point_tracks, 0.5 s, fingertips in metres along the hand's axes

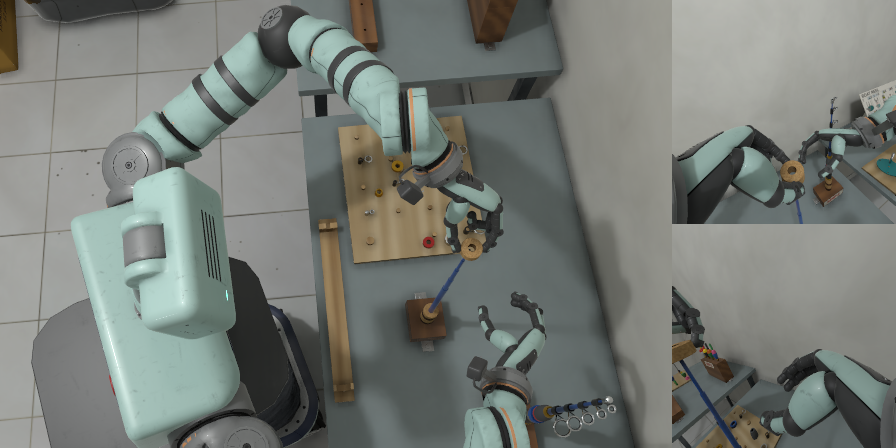R 237 119 908, -28 -60 75, 95 -30 11, 38, tips 13 14 104, 18 65 105, 3 65 106. L 182 28 845, 1 82 57, -100 1 0, 14, tips 13 -20 104, 13 -58 105, 5 -37 57. Base. Camera 1305, 0 -34 -94
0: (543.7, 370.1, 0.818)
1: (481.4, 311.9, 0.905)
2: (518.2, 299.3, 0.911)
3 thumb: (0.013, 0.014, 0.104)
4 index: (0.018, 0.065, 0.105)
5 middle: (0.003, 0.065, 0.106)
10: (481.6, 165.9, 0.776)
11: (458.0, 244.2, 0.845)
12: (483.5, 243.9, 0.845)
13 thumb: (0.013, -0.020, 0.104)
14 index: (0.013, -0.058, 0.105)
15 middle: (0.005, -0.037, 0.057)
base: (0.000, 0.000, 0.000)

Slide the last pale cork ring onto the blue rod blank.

0: (543.7, 369.5, 0.818)
1: (481.4, 311.4, 0.905)
2: (518.2, 298.8, 0.911)
5 middle: (0.003, 0.065, 0.105)
10: (465.5, 198.0, 0.875)
11: (450.0, 265.9, 0.943)
12: (463.7, 265.7, 0.943)
13 thumb: (0.013, -0.025, 0.104)
14 index: (0.014, -0.052, 0.104)
15 middle: (0.005, -0.037, 0.056)
